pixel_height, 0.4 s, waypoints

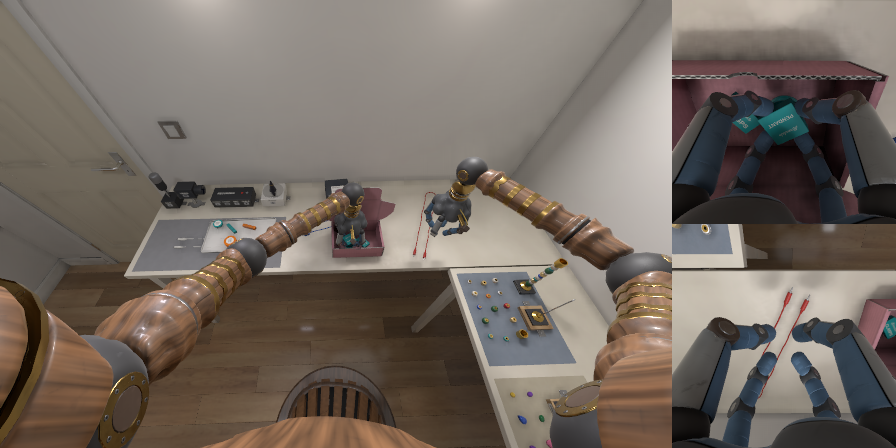R 398 758 555, 0 100 0, -73 0 69, 35, tips 0 -28 179, 27 0 179, 0 27 179, -27 0 179. L 58 901 600, 0 100 0, -68 0 -73, 45, tips 0 32 179, 32 0 179, -1 -33 178, -33 0 178. Base. Camera 943, 0 80 60, 100 0 0

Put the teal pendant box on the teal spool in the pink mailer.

R438227184500500500499t500500500i500500501m500500501r500500501 L348238039500502500509t500505500i505500500m500495500r495500501 B500500500
